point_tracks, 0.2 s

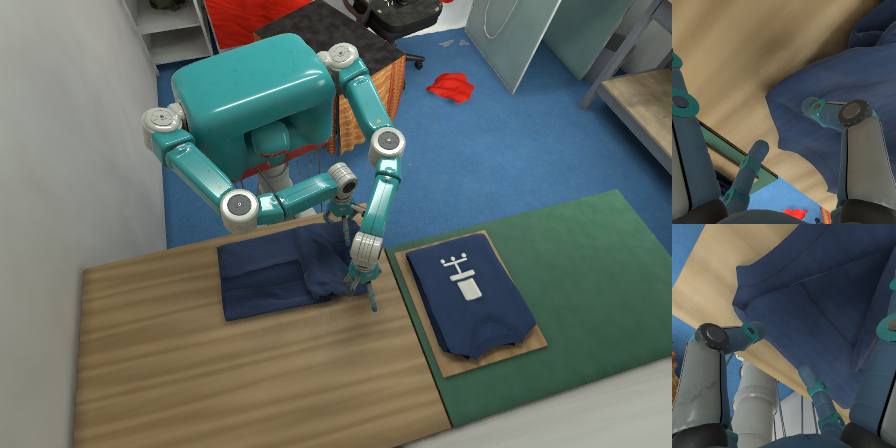R 15 -14 1227, -1 52 86, -97 19 -13, 45, tips 0 -29 123, 96 0 108, 0 29 123, -94 0 111. L 78 168 1126, 1 51 86, -95 28 -15, 45, tips 0 29 124, 97 0 108, 0 -29 123, -95 0 110. Base. Camera 1132, 0 -50 -86
0: (340.4, 197.4, 1.125)
1: (349.2, 216.8, 1.231)
2: (329.8, 220.5, 1.223)
3: (0.000, -0.029, 0.123)
4: (0.096, 0.000, 0.108)
5: (0.000, 0.029, 0.123)
6: (-0.094, 0.000, 0.111)
10: (363.6, 262.5, 1.023)
11: (351.0, 282.7, 1.121)
12: (371.6, 276.1, 1.132)
13: (0.000, 0.029, 0.124)
14: (0.097, 0.000, 0.108)
15: (0.000, -0.029, 0.123)
16: (-0.095, 0.000, 0.110)
base: (0.000, 0.000, 0.000)

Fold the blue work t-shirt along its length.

0: (344.2, 198.9, 1.133)
1: (352.4, 217.1, 1.241)
2: (333.8, 222.7, 1.229)
6: (-0.096, 0.000, 0.108)
10: (361.3, 262.9, 1.029)
11: (348.9, 282.7, 1.128)
12: (369.5, 276.6, 1.137)
13: (0.000, 0.030, 0.123)
14: (0.096, 0.000, 0.109)
16: (-0.097, 0.000, 0.108)
